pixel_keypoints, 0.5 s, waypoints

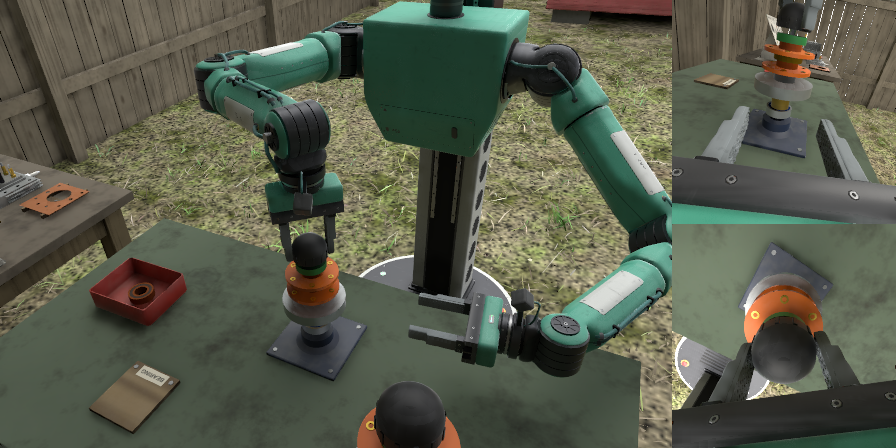R -43 40 821, 5 82 57, -97 18 -18, 57. L 138 148 818, -94 -16 30, 33 -55 77, 66. Base. Camera 715, -4 -82 -57

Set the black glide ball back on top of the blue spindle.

R467445504493534501452544507 L660659500 B500500500
